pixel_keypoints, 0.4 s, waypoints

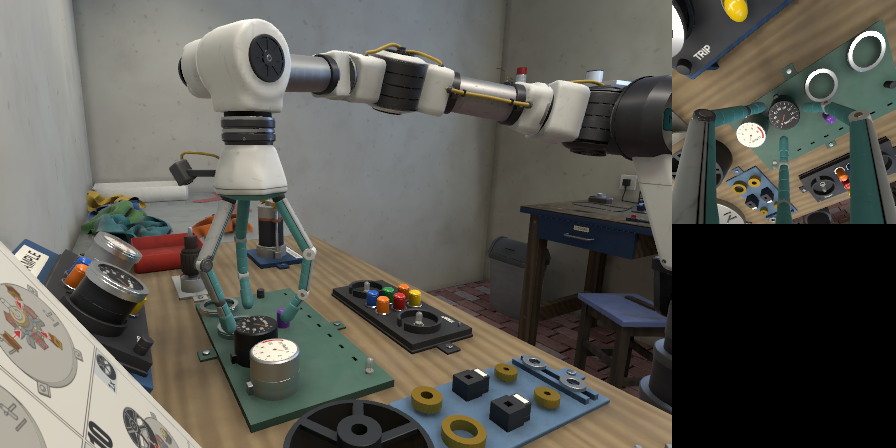R -100 108 498, -1 98 20, 57 -16 81, 64, tips 0 -39 200, 33 20 199, -33 19 199. Camera 1126, 1 -98 -20

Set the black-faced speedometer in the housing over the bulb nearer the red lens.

R416521512t500500499i500500500m500500500
